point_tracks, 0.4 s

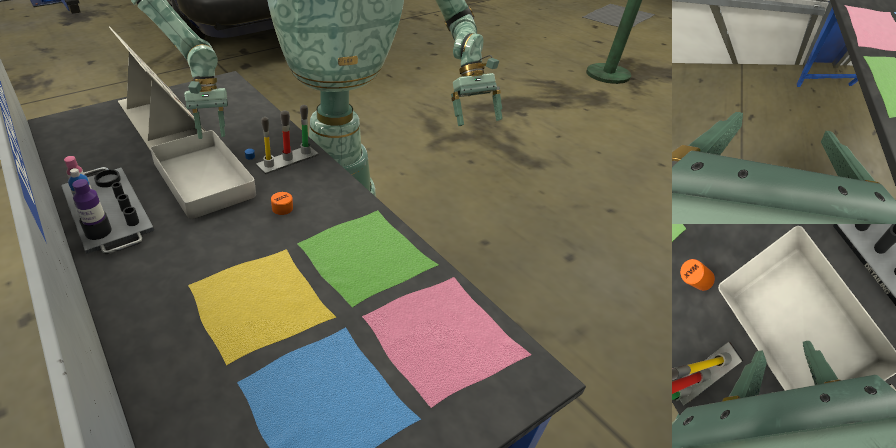R -356 -259 1470, 6 95 31, -99 11 -13, 52. L 413 -302 1478, 17 99 3, -96 17 -20, 110. Base. Camera 885, 0 -76 -65
0: (204.5, 89.2, 1.433)
1: (223.3, 131.4, 1.474)
2: (197.5, 133.5, 1.465)
10: (472.2, 76.4, 1.475)
11: (458.1, 120.7, 1.465)
12: (499.2, 115.0, 1.492)
base: (0.000, 0.000, 0.000)

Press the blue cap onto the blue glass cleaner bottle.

0: (221.5, 89.3, 1.477)
1: (242.5, 128.3, 1.527)
2: (218.4, 133.2, 1.505)
10: (472.2, 76.4, 1.475)
11: (458.1, 120.8, 1.465)
12: (499.2, 115.1, 1.492)
